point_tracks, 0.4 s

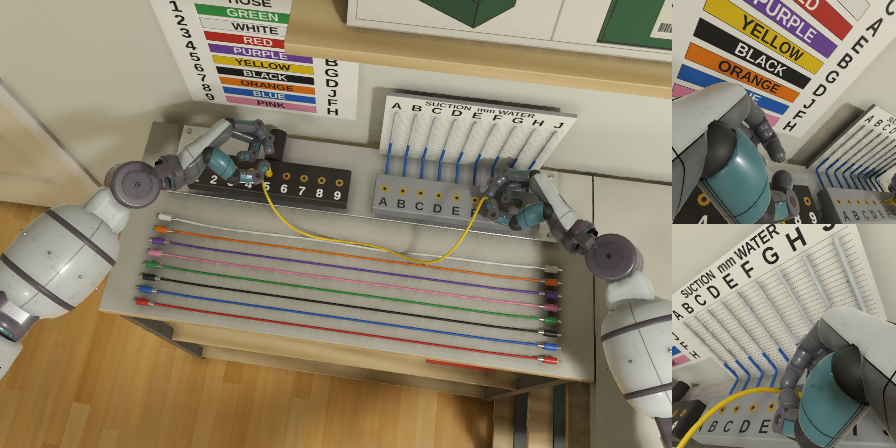R 287 -47 1103, -88 3 48, 15 -93 34, 0, tips 24 48 134, 28 68 136, 8 54 87. L -121 -119 1071, 90 27 33, -15 92 -35, 3, tips 24 -42 133, 26 -75 135, 8 -54 93. Base. Camera 1094, -1 -35 -94
0: (550.3, 195.0, 1.046)
1: (484.0, 203.1, 1.100)
2: (484.7, 193.6, 1.107)
3: (0.024, 0.048, 0.134)
4: (0.028, 0.068, 0.136)
5: (0.008, 0.054, 0.087)
10: (207.5, 138.6, 1.032)
11: (269.1, 164.6, 1.067)
12: (271.5, 153.8, 1.075)
13: (0.024, -0.042, 0.133)
14: (0.026, -0.075, 0.135)
15: (0.008, -0.054, 0.093)
base: (0.000, 0.000, 0.000)

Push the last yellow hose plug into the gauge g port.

0: (554.5, 194.5, 1.050)
1: (487.9, 202.1, 1.101)
2: (488.5, 192.6, 1.108)
3: (0.025, 0.053, 0.131)
4: (0.028, 0.063, 0.133)
5: (0.008, 0.054, 0.088)
10: (207.8, 138.4, 1.032)
11: (269.4, 164.4, 1.068)
12: (271.7, 153.8, 1.076)
13: (0.025, -0.041, 0.133)
14: (0.027, -0.076, 0.135)
15: (0.008, -0.055, 0.093)
